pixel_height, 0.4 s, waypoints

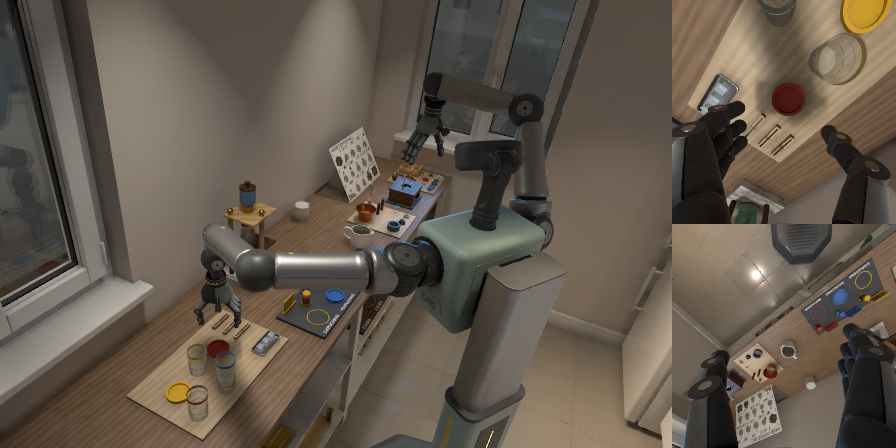R 368 636 1563, 0 100 0, -87 0 -50, 126, tips 0 -75 145, 23 74 147, 0 74 147, -23 74 147. L -271 1053 1118, 2 100 0, -99 2 -17, 87, tips 0 53 145, 23 -52 146, 0 -52 146, -23 -52 146. Base. Camera 1198, 5 52 85, 100 -9 0

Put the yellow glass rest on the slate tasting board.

R424154562 L189346143499500501501t500500500i500499500m500500500r500500500 B500500500
